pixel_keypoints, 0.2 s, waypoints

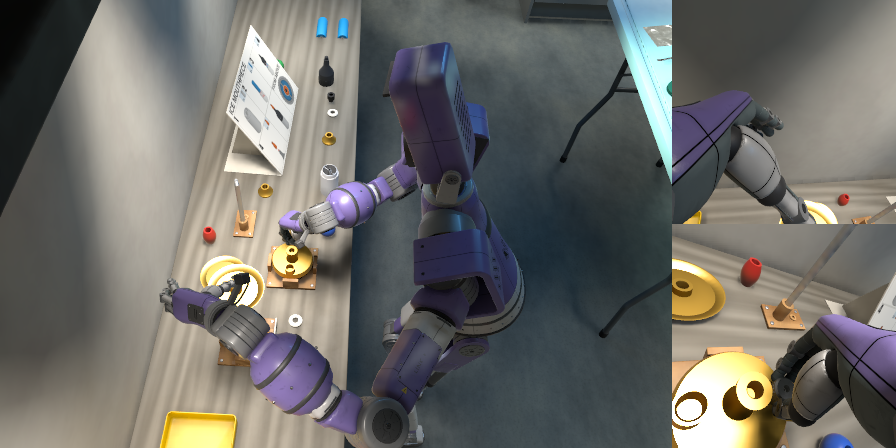R -124 52 1758, -1 60 80, -73 -55 40, 18, tips 9 27 124, 23 58 125, 8 61 126, -10 41 57. L -266 120 1206, -3 -24 97, 100 -1 3, 96, tips 15 12 123, 21 -106 124, 4 -106 125, -13 -107 122. Base. Camera 1522, 2 -59 -81

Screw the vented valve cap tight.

R454488500459529501454522499t513530490i497486495m498483492r500500499 L353623500 B500500500
